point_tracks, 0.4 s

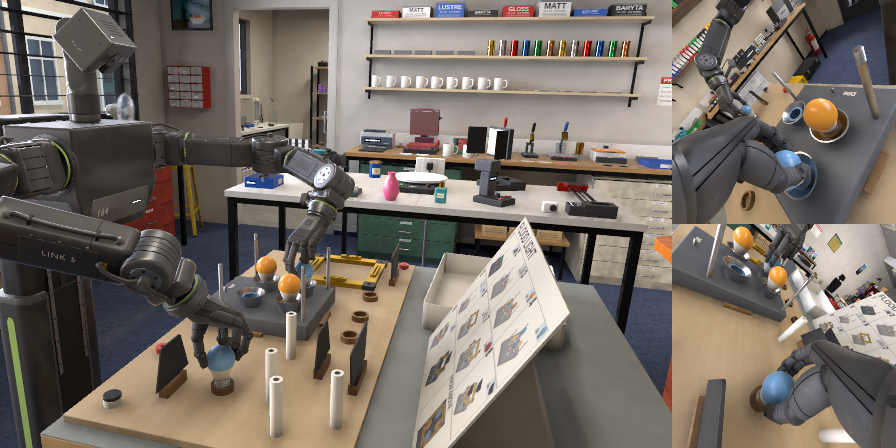R -181 206 789, -3 97 26, 81 -13 58, 38, tips 12 14 105, 20 64 106, 5 65 105, -8 36 47, -18 35 43. L -76 97 1081, -3 97 25, 58 -19 79, 25, tips 27 -24 103, 20 -59 105, 5 -63 105, -9 -36 47, -18 -35 43. Base. Camera 476, 3 -97 -26
0: (216.5, 283.0, 0.758)
1: (201.3, 360.4, 0.772)
2: (236.1, 349.9, 0.806)
3: (0.012, 0.014, 0.105)
4: (0.020, 0.064, 0.106)
5: (0.005, 0.065, 0.105)
6: (-0.008, 0.036, 0.047)
7: (-0.018, 0.035, 0.043)
10: (300.3, 213.7, 1.051)
11: (306.2, 265.6, 1.099)
12: (292.8, 271.0, 1.063)
13: (0.027, -0.024, 0.103)
14: (0.020, -0.059, 0.105)
15: (0.005, -0.063, 0.105)
16: (-0.009, -0.036, 0.047)
17: (-0.018, -0.035, 0.043)
base: (0.000, 0.000, 0.000)

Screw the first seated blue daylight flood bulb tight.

0: (217.1, 275.6, 0.755)
1: (206.3, 352.0, 0.773)
2: (232.3, 344.5, 0.798)
3: (0.014, 0.030, 0.102)
4: (0.018, 0.055, 0.104)
5: (0.005, 0.058, 0.104)
6: (-0.008, 0.035, 0.048)
10: (302.5, 212.9, 1.048)
11: (306.4, 265.7, 1.091)
12: (297.6, 269.5, 1.067)
13: (0.018, -0.025, 0.103)
14: (0.020, -0.060, 0.104)
15: (0.005, -0.060, 0.104)
16: (-0.008, -0.035, 0.050)
17: (-0.018, -0.034, 0.045)
